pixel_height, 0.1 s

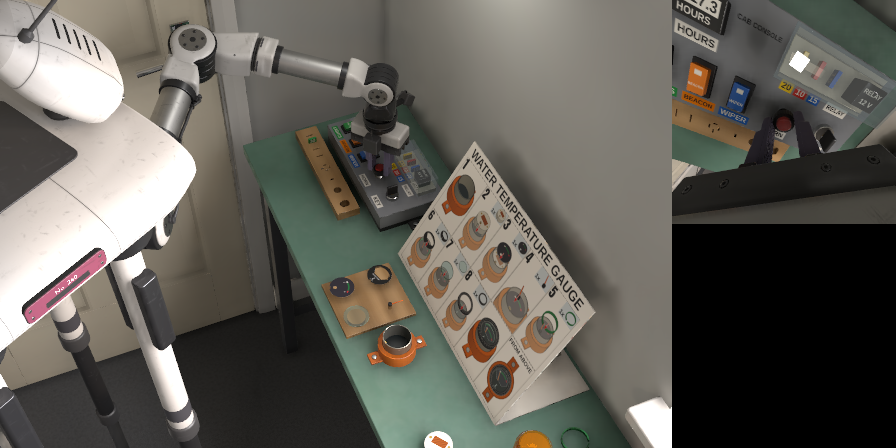R 47 1439 1399, 0 100 0, 88 0 -48, 26. Base. Camera 1514, -2 76 65, 100 3 0

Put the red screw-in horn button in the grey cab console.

R379167070500500500474 B500500500
